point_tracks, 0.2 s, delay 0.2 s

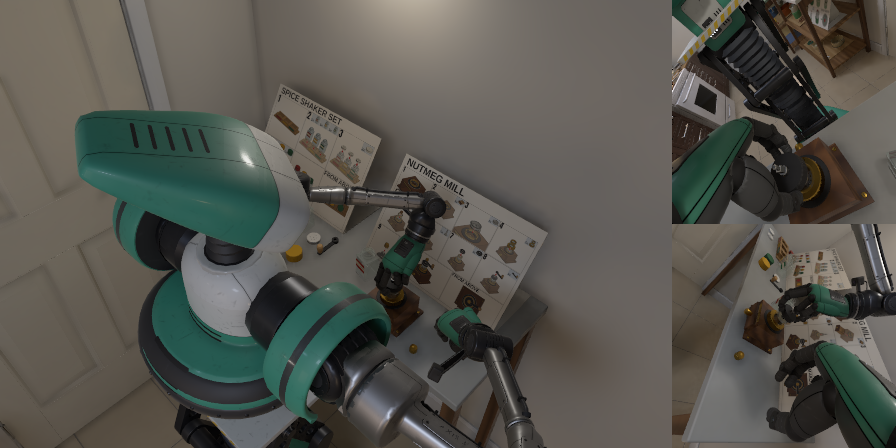R 252 255 1194, 23 54 81, -45 -68 58, 33, tips 15 23 124, 24 70 125, 6 71 125, -10 40 66, -22 39 59. L 137 140 1365, 1 71 70, 70 -51 50, 45, tips 14 -15 124, 24 -75 125, 6 -75 125, -10 -43 56, -22 -42 51. Base. Camera 2051, -1 -72 -70
0: (449.9, 320.7, 1.097)
1: (460.9, 353.5, 1.178)
2: (446.6, 333.5, 1.209)
3: (0.015, 0.023, 0.124)
4: (0.024, 0.070, 0.125)
5: (0.006, 0.071, 0.125)
6: (-0.010, 0.040, 0.066)
7: (-0.022, 0.039, 0.059)
10: (394.8, 246.8, 1.281)
11: (400.2, 273.3, 1.382)
12: (382.9, 288.2, 1.349)
13: (0.014, -0.015, 0.124)
14: (0.024, -0.075, 0.125)
15: (0.006, -0.075, 0.125)
16: (-0.010, -0.043, 0.056)
17: (-0.022, -0.042, 0.051)
base: (0.000, 0.000, 0.000)

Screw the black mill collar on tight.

0: (449.8, 320.6, 1.097)
1: (460.7, 353.4, 1.179)
2: (446.6, 333.4, 1.209)
7: (-0.021, 0.040, 0.059)
10: (394.6, 247.3, 1.282)
11: (396.9, 270.4, 1.390)
12: (386.2, 291.8, 1.343)
13: (0.014, -0.010, 0.124)
14: (0.024, -0.081, 0.125)
15: (0.006, -0.081, 0.125)
16: (-0.010, -0.041, 0.056)
17: (-0.021, -0.042, 0.051)
